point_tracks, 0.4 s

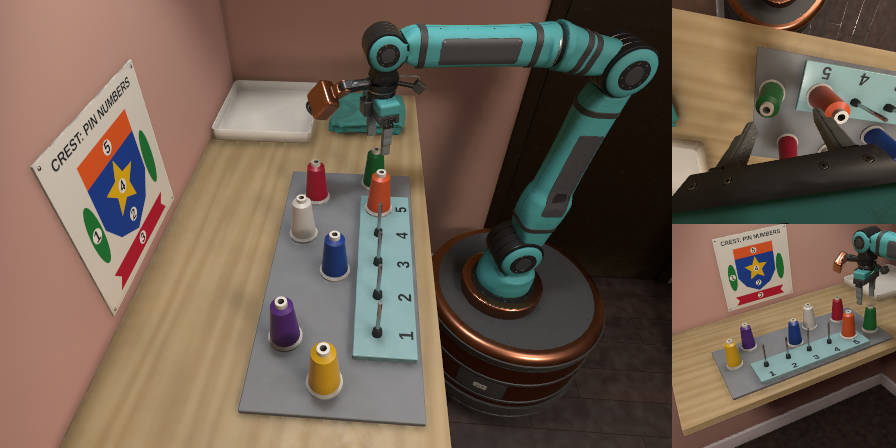R 100 -201 1114, 0 74 68, 31 64 -70, 78. Camera 787, 0 -73 -69
0: (380.1, 92.6, 1.033)
1: (369.6, 128.8, 1.149)
2: (384.9, 150.0, 1.080)

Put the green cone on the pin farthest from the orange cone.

0: (378.7, 92.0, 1.062)
1: (368.3, 126.9, 1.178)
2: (383.1, 147.8, 1.110)
